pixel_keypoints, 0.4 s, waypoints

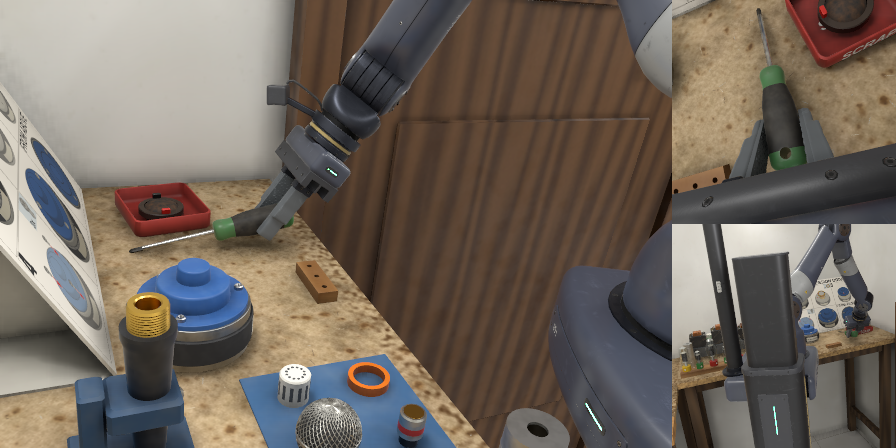R -90 -3 834, -62 77 14, -35 -43 83, 32. Camera 392, 11 -90 -42

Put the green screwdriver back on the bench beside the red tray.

R487400508433523511424499505
